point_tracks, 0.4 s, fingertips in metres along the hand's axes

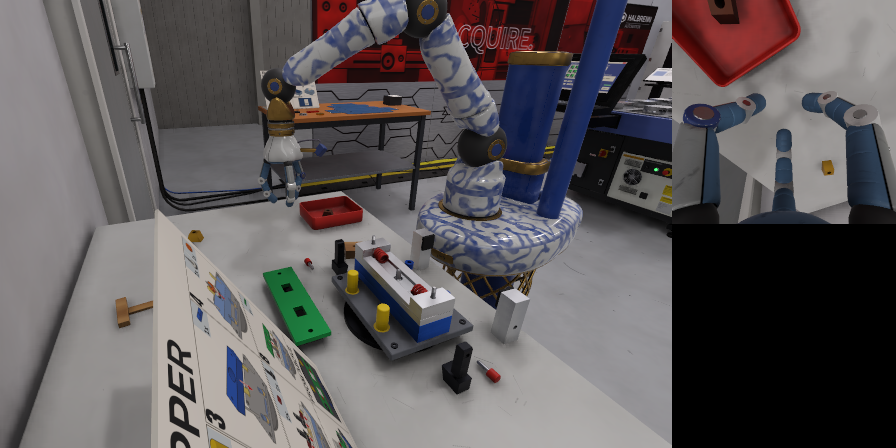R -122 -65 858, 1 93 37, -59 30 -74, 42, tips 0 -29 147, 25 14 147, -25 14 147. Base. Camera 394, 2 -90 -44
0: (281.5, 146.5, 0.813)
1: (293.4, 193.2, 0.881)
2: (275.5, 199.6, 0.835)
3 thumb: (0.000, -0.029, 0.147)
4 index: (0.025, 0.014, 0.147)
5 middle: (-0.025, 0.014, 0.147)
base: (0.000, 0.000, 0.000)

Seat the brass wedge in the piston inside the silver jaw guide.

0: (268.5, 147.4, 0.804)
1: (282.2, 196.2, 0.863)
2: (258.8, 200.1, 0.829)
